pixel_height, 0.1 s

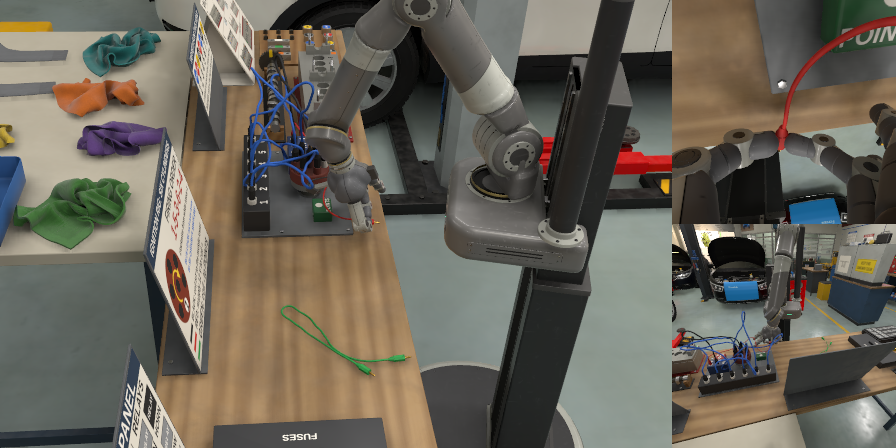R 113 1134 1546, 37 92 10, 5 -13 99, 5, tips 0 -17 158, 30 96 175, 0 11 161, -30 105 172. Base. Camera 1171, 2 60 80, 100 -3 0

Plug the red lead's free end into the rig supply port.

R372207046497495513495t500511494i500499501m500484490r500498501 B500500500
